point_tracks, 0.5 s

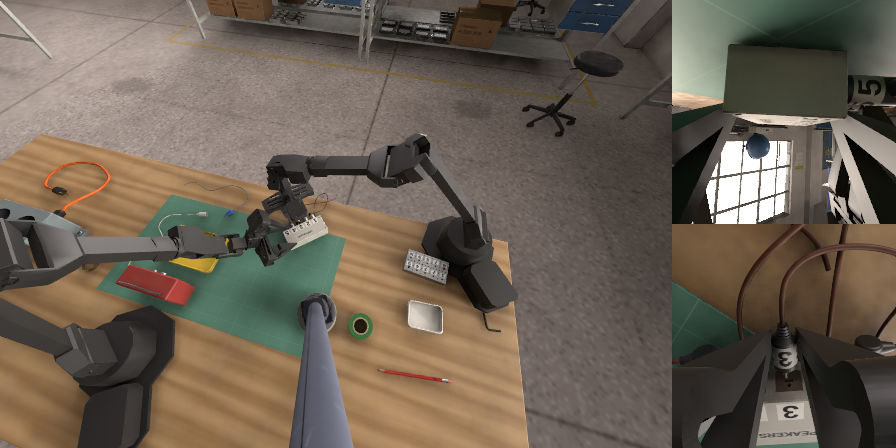R -132 -22 730, 10 61 78, 88 -42 22, 14. L -140 37 683, 75 -10 65, -47 -77 43, 55. Camera 649, 0 -49 -87
0: (284.5, 189.5, 0.636)
1: (289.8, 218.5, 0.726)
2: (299.3, 214.2, 0.734)
10: (249.8, 241.0, 0.605)
11: (284.6, 225.6, 0.699)
12: (294.0, 245.2, 0.667)

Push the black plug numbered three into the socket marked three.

0: (285.2, 190.1, 0.632)
1: (291.7, 218.6, 0.723)
2: (298.4, 215.6, 0.729)
10: (249.7, 241.0, 0.605)
11: (285.1, 226.8, 0.697)
12: (293.3, 243.8, 0.669)
